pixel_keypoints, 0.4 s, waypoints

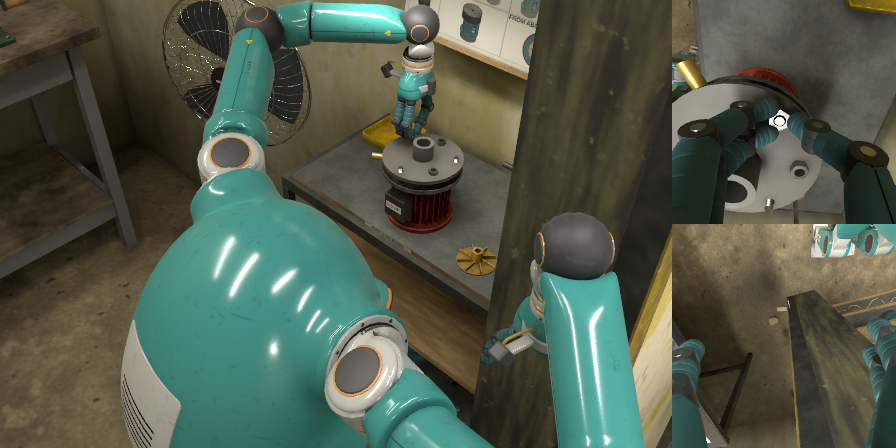R 239 199 856, 3 75 66, -53 -55 64, 126, tips 0 -75 146, 12 74 147, -12 74 147. L 161 -193 1488, 2 75 66, 67 -50 55, 6, tips 0 11 145, 12 -12 146, -12 -12 146. Base. Camera 1024, -3 -75 -66

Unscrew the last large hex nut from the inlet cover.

R715649501 L577284501573356501575364501t500493497i500504499m500506498 B500500500
